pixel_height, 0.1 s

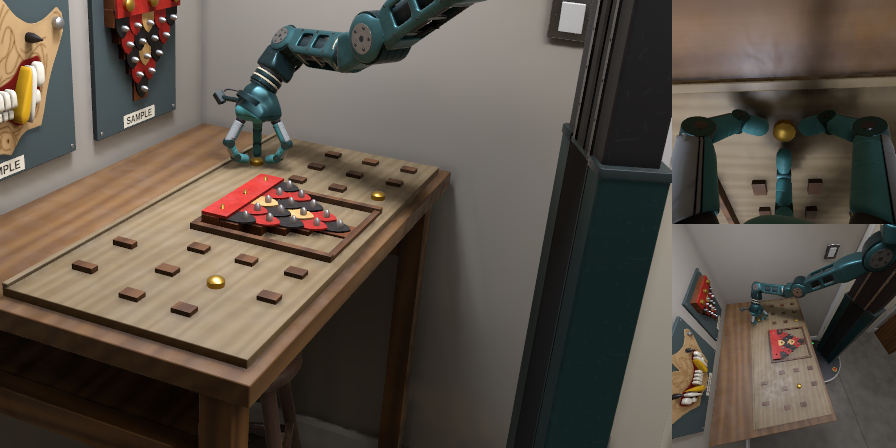R -121 579 1656, 0 100 0, 82 0 58, 38, tips 0 -28 136, 24 14 137, -24 14 137. Base. Camera 601, 3 39 92, 100 -7 0

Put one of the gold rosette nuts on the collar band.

R256163015500500500500t500500500i500500500m500500500 B500500500
